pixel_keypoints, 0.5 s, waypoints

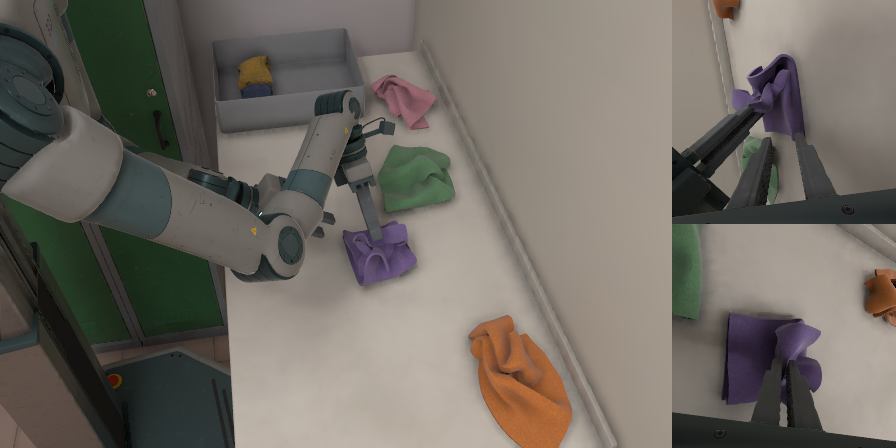R 79 17 1297, 30 88 38, 14 36 -92, 7. L -26 2 1301, 80 24 55, -55 66 51, 30. Base. Camera 1029, -1 -68 -73

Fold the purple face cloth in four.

R520438524535513523537522519 L436478500480512500493488500 B500500500
